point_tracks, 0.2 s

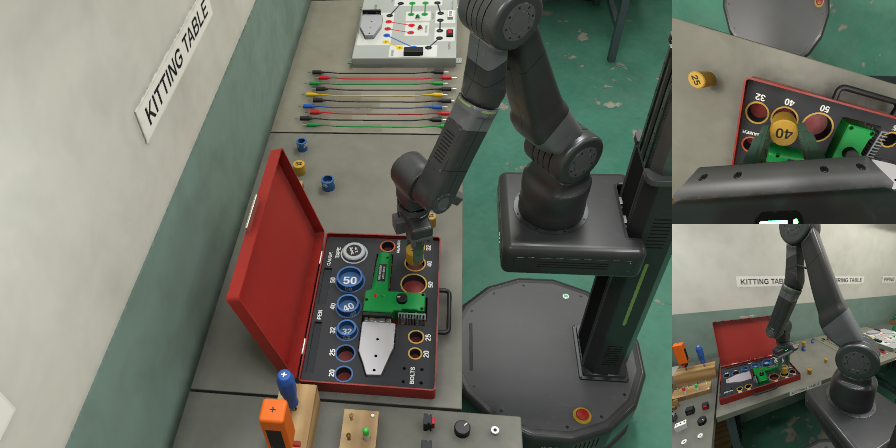R 174 56 1479, 9 69 72, 22 70 -69, 39. Base. Camera 1191, -9 -69 -72
0: (413.5, 210.6, 1.392)
1: (409.7, 238.9, 1.499)
2: (417.6, 258.1, 1.459)
base: (0.000, 0.000, 0.000)

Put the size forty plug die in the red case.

0: (413.7, 213.9, 1.398)
1: (410.6, 243.5, 1.502)
2: (417.1, 259.4, 1.468)
